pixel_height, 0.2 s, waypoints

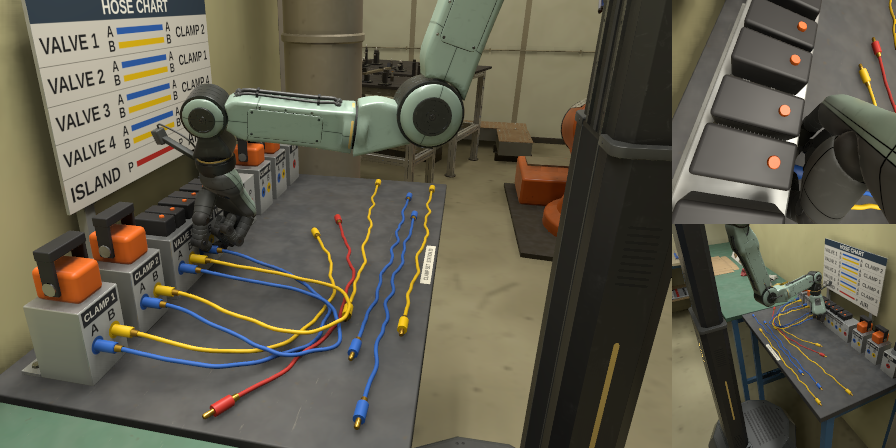R -231 417 854, -31 89 -35, 46 46 76, 0, tips 17 45 127, 24 71 131, 8 53 76, -14 52 67. Base. Camera 462, 0 39 92, 100 0 0

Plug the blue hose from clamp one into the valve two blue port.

R208253044500500500500t509520488i505478486m500500500r500500500 B500500500
